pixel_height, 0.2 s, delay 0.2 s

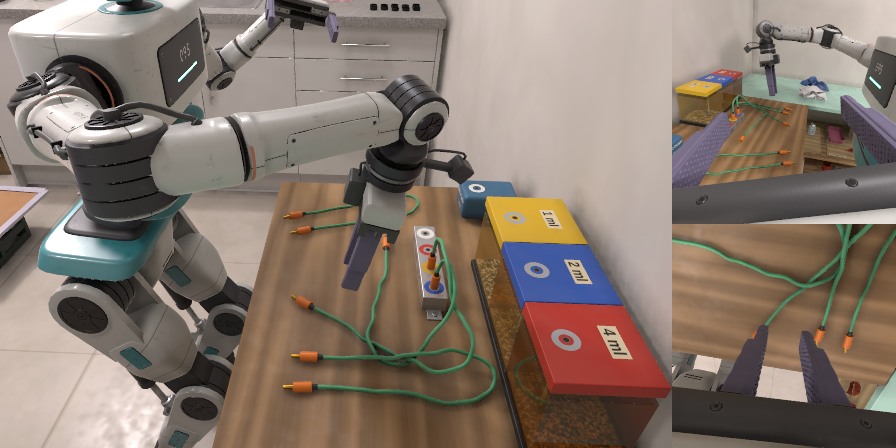R 29 474 557, -23 97 10, -8 8 -99, 36. L -68 296 1147, 10 7 -99, -96 -24 -12, 128. Base. Camera 603, 1 58 82, 100 -1 0

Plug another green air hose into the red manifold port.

R328312093495504542500 L302027306 B500500500
